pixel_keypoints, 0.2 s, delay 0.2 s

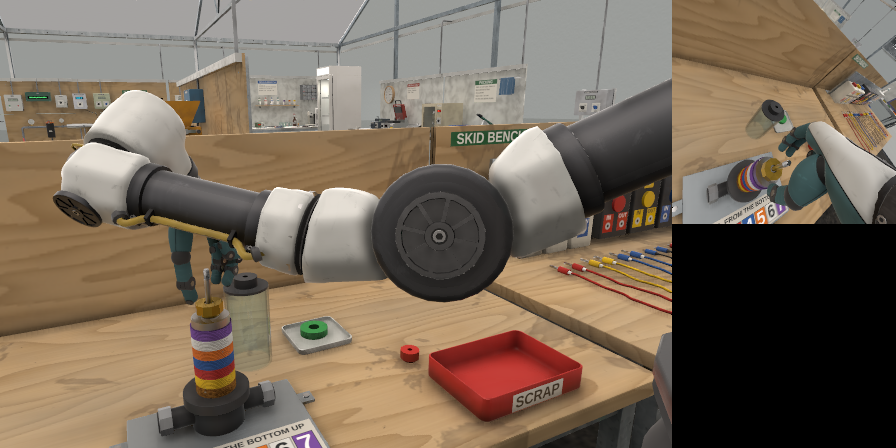R -169 78 601, 1 97 24, 36 -23 91, 48, tips 15 15 124, 23 79 125, 6 79 125, -10 40 66, -21 39 59. Base. Camera 413, -1 -97 -24

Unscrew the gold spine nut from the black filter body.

R365484511360627526384605497t500515498i500492499m500492498r500500499l500500499 B500500500
